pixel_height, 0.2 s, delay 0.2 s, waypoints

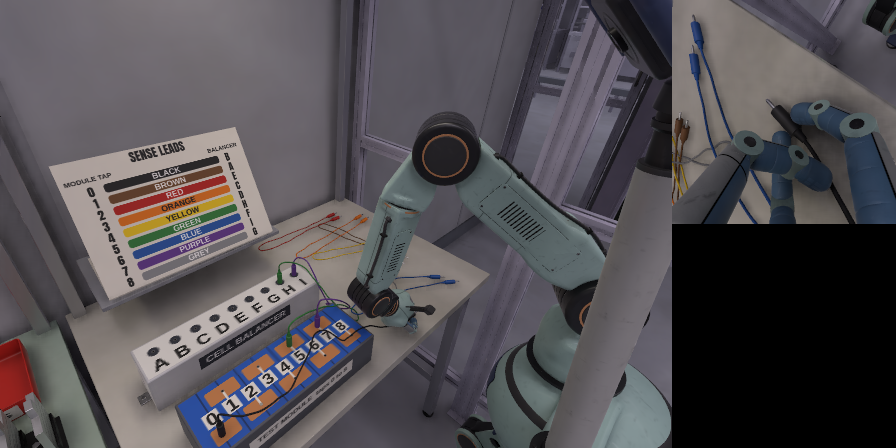R 217 725 686, 52 72 46, -55 69 -47, 25, tips 0 28 102, 16 6 145, -16 6 146. Base. Camera 742, 2 54 84, 100 -3 0

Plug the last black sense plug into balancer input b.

R408314014499500500490i488499497m512499497 B500501500
